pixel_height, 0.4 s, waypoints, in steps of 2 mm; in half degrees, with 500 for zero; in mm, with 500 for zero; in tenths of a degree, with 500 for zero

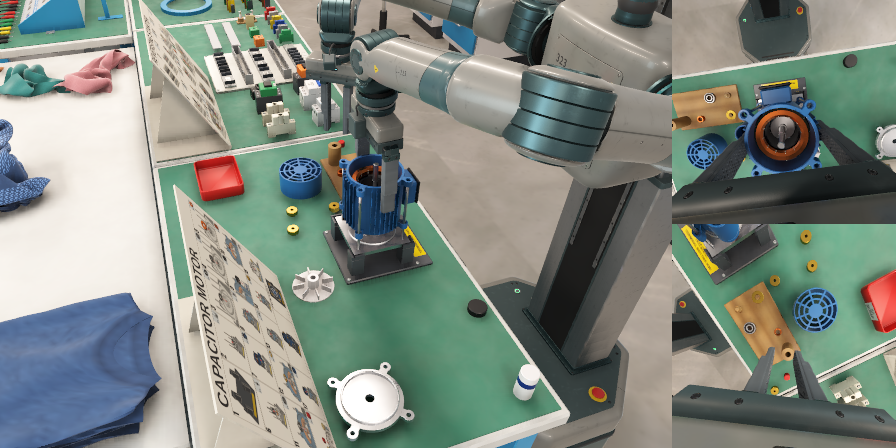R 5 673 1116, 0 100 0, -95 0 33, 35. L 76 630 832, 4 100 2, 32 1 -95, 114. Base. Camera 1621, 0 66 75, 100 0 0

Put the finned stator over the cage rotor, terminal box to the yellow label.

R336125474 L374187492500500500490 B500500500
